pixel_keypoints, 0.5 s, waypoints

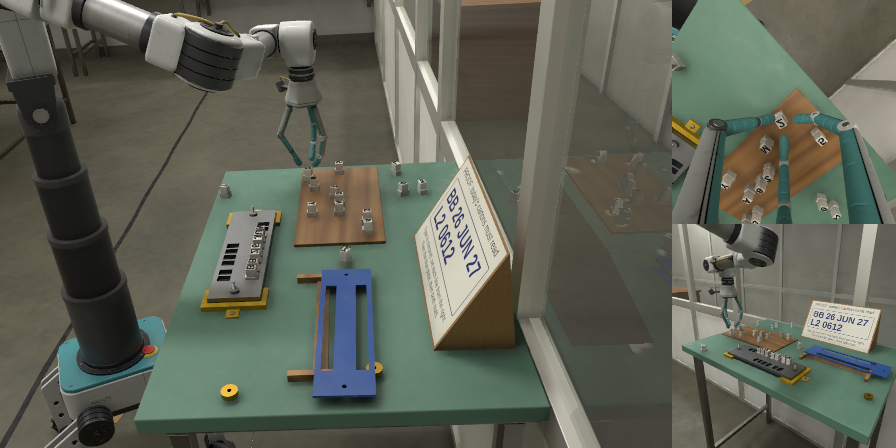R -67 -157 1510, 5 86 50, 97 -17 19, 31, tips 0 -22 200, 19 11 199, -19 11 200. Base. Camera 680, -5 -86 -50

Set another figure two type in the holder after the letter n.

R469346508465417509481414507t500506500i496497500m505497500 B500500500
